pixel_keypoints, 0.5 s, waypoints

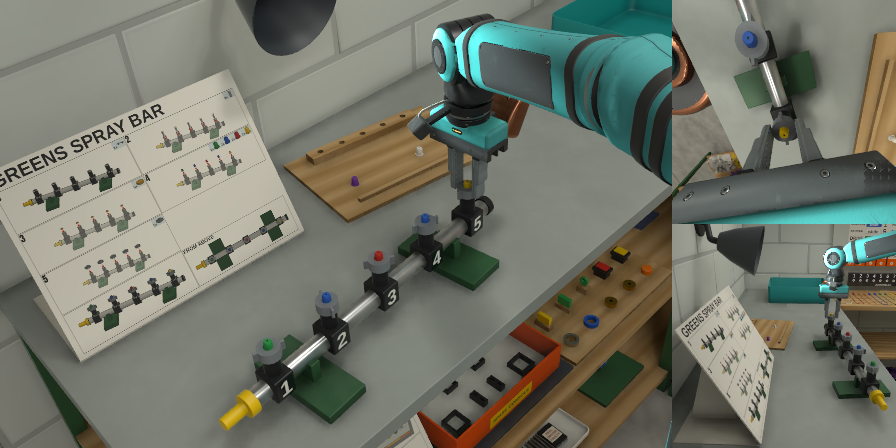R 203 -61 1130, 10 79 61, -66 -40 63, 31. Base. Camera 782, -10 -79 -61

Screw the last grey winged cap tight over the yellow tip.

R630338500628453499630426502 B500500500
